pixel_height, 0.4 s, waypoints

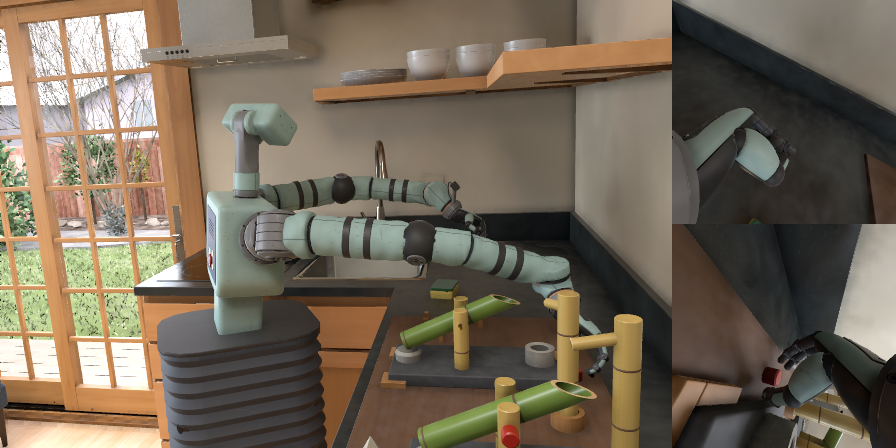R 429 504 1054, -43 76 -48, 74 0 -68, 38, tips 13 14 104, 18 65 105, 3 65 105. L 404 379 1678, 18 53 -83, -83 -36 -42, 0, tips 18 -37 67, 15 -39 104, 5 -37 63. Base. Camera 538, -1 18 98, 100 6 0

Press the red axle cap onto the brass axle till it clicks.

R576370027500500500497t500502500i500498500m500499500 L482236158500500500500t500500500i499499500m500500500 B500500500
